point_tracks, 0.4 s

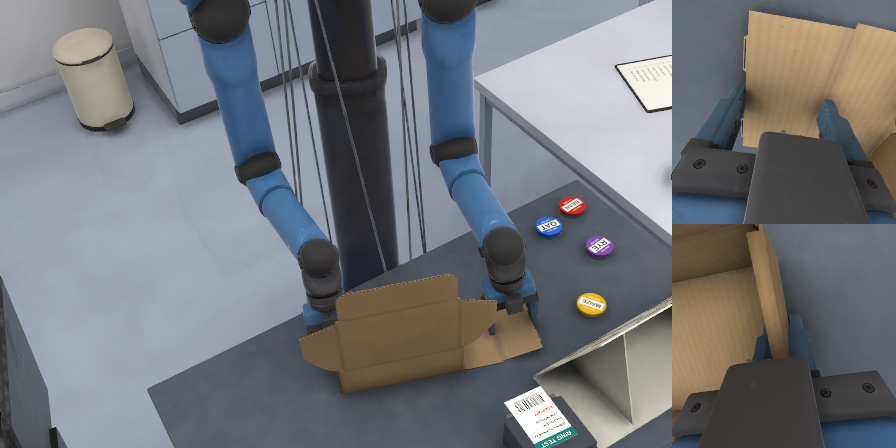R 1 268 1725, 15 92 37, -98 18 -5, 13. L 356 197 1750, 20 69 69, -97 26 2, 78. Base. Camera 1412, -11 -71 -69
0: (325.9, 304.5, 1.681)
1: (343.4, 355.7, 1.726)
2: (327.2, 358.9, 1.725)
10: (506.7, 281.7, 1.667)
11: (487.2, 326.1, 1.752)
12: (533.9, 313.7, 1.749)
base: (0.000, 0.000, 0.000)

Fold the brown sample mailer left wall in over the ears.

0: (325.9, 307.2, 1.684)
1: (342.3, 358.1, 1.731)
2: (329.1, 360.8, 1.730)
10: (498.1, 274.8, 1.647)
11: (480.1, 319.8, 1.732)
12: (526.7, 306.9, 1.729)
